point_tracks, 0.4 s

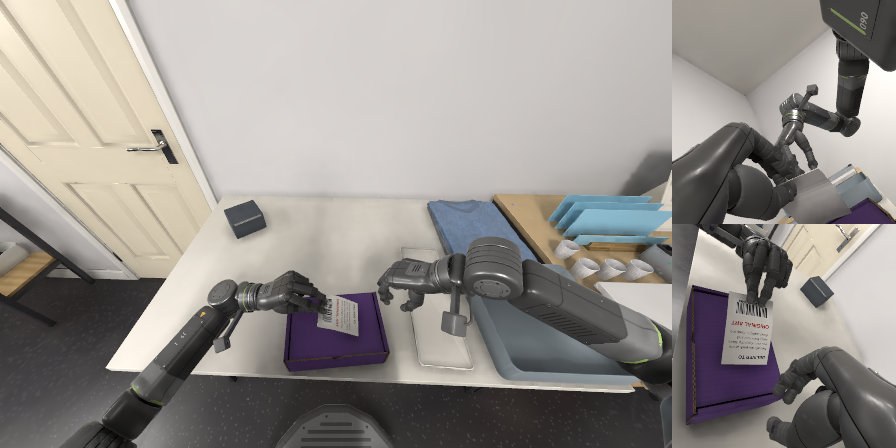R 134 173 496, 0 73 68, -82 -40 42, 21, tips 15 29 124, 23 65 125, 7 65 125, -9 40 66, -22 39 60. L -35 181 491, 92 32 20, -37 66 65, 0, tips 15 -41 124, 24 -51 126, 6 -53 125, -10 -42 56, -22 -42 51. Base. Head 0 41. Camera 1408, 0 -73 -68
0: (407.7, 269.3, 0.414)
1: (404.3, 306.3, 0.487)
2: (387.2, 296.3, 0.505)
3: (0.015, 0.029, 0.124)
4: (0.023, 0.065, 0.125)
5: (0.007, 0.065, 0.125)
6: (-0.009, 0.040, 0.066)
7: (-0.022, 0.039, 0.060)
10: (265.0, 291.5, 0.466)
11: (317.6, 307.7, 0.497)
12: (320.6, 303.8, 0.484)
13: (0.015, -0.041, 0.124)
14: (0.024, -0.051, 0.126)
15: (0.006, -0.053, 0.125)
16: (-0.010, -0.042, 0.056)
17: (-0.022, -0.042, 0.051)
base: (0.000, 0.000, 0.000)
head: (0.001, 0.721)

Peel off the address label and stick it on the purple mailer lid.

0: (383.0, 276.8, 0.425)
1: (383.2, 311.9, 0.499)
2: (367.4, 302.0, 0.516)
6: (-0.009, 0.040, 0.065)
7: (-0.021, 0.039, 0.059)
10: (267.5, 295.3, 0.481)
11: (318.5, 310.9, 0.512)
12: (321.4, 307.2, 0.499)
13: (0.017, -0.055, 0.118)
14: (0.021, -0.041, 0.122)
15: (0.005, -0.046, 0.122)
16: (-0.011, -0.043, 0.056)
